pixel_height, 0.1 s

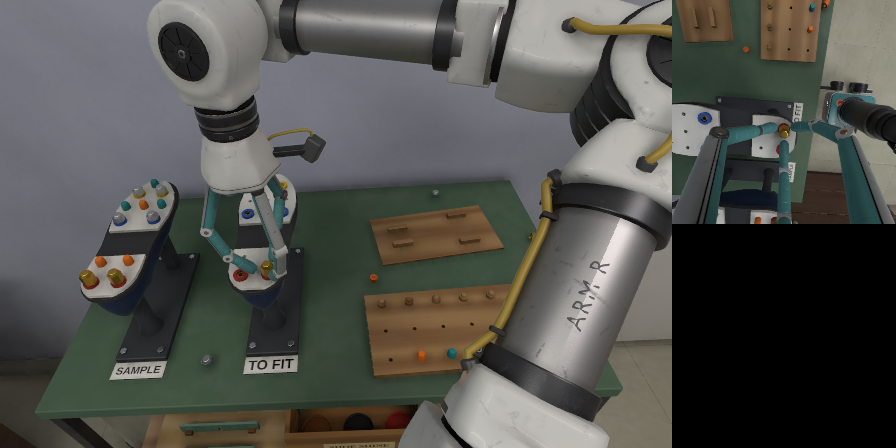R -120 406 373, 0 100 -1, -41 -1 -91, 24, tips 0 -18 200, 16 9 199, -16 9 199. Base. Camera 590, -4 67 74, 100 6 0

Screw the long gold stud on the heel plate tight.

R265264183500500500499t500500500i500500500m500500500 B500500500
